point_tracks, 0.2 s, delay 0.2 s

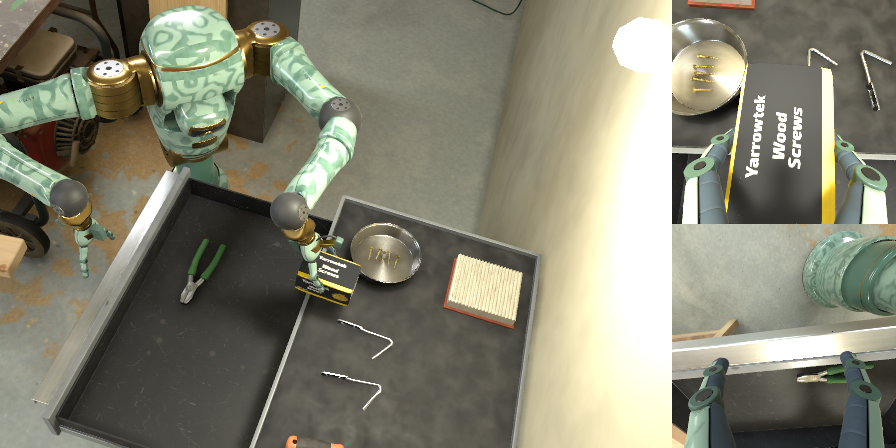R -475 62 1399, 5 63 77, 34 -74 58, 83, tips 0 -49 97, 0 49 97. L -16 90 1335, 38 65 66, -29 76 -59, 65, tips 0 39 97, 0 -38 97. Camera 2196, 12 -58 -80
0: (77.9, 215.5, 1.306)
1: (83.8, 274.0, 1.369)
2: (111.4, 234.5, 1.429)
3: (0.000, -0.049, 0.097)
4: (0.000, 0.049, 0.097)
10: (300.7, 229.6, 1.257)
11: (319.6, 288.3, 1.310)
12: (333.0, 252.9, 1.360)
13: (0.000, 0.039, 0.097)
14: (0.000, -0.038, 0.097)

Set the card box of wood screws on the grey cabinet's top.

0: (77.5, 224.9, 1.334)
1: (85.1, 281.9, 1.396)
2: (109.5, 242.1, 1.457)
10: (321.5, 239.8, 1.273)
11: (342.1, 293.0, 1.333)
12: (350.2, 263.3, 1.375)
13: (0.000, 0.014, 0.095)
14: (0.000, 0.001, 0.089)
